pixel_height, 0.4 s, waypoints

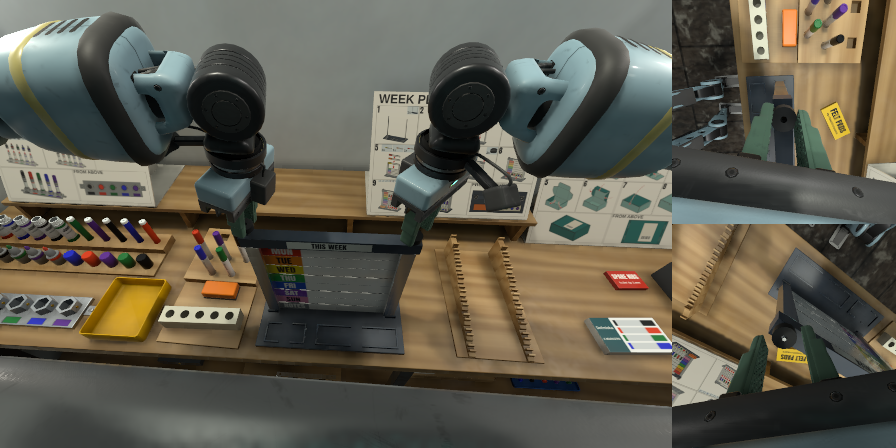R 125 322 280, -1 100 0, -72 -1 -69, 36. L -145 322 294, -19 98 6, 30 0 95, 23. Base. Head 4 48. Camera 627, 0 74 67, 100 0 0

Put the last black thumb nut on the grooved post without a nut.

R415232295500501499500 L245225296500500501477 B500500500
